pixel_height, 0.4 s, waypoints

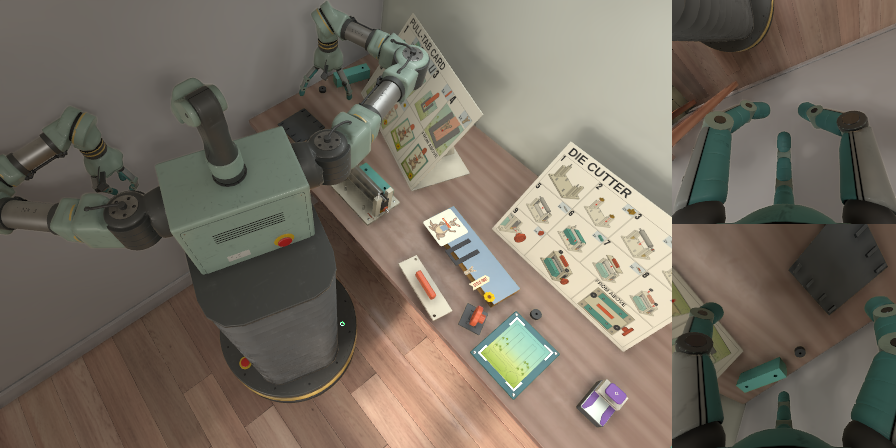R -34 990 1074, 0 100 -1, -80 0 60, 142, tips 0 -80 147, 82 47 138, -83 48 139. L -614 980 679, 0 100 0, -69 0 -72, 38, tips 0 27 147, 23 -13 147, -24 -14 147. Base. Camera 1110, -1 87 49, 100 1 0

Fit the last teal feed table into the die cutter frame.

R357066090501562500500i500500500m500500500 L121184130500500500501t500500500i500500500m500500500 B500500500
